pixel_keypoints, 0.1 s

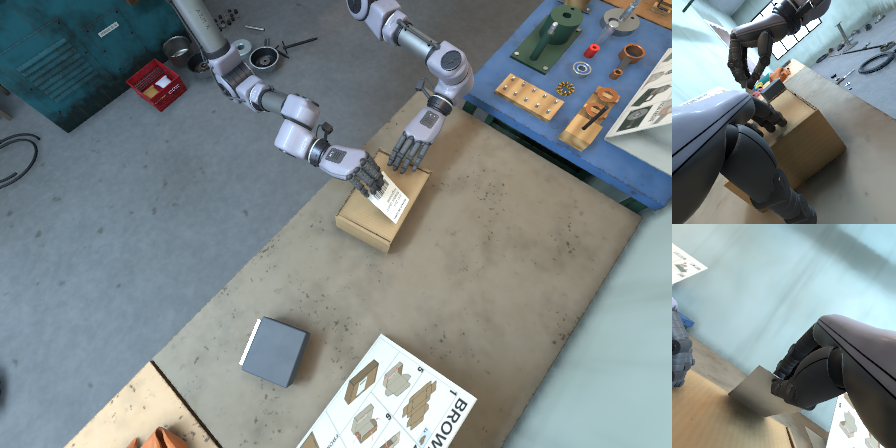R 98 -97 722, 69 57 44, 52 2 -85, 0, tips 16 40 124, 21 50 125, 5 50 125, -11 49 120, -28 48 109. L 187 -190 852, -20 63 75, 60 -53 60, 96, tips 15 12 123, 26 -102 125, 5 -106 125, -16 -106 122, -40 -102 103. Base. Camera 802, -5 -35 -93

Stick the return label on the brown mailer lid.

R502387521533438522538437523t502515494i499490495m500494497r500501501l500500500 L582343510573386507555410518t500500501i499511502m500505502r500500500l500500501 B500500500
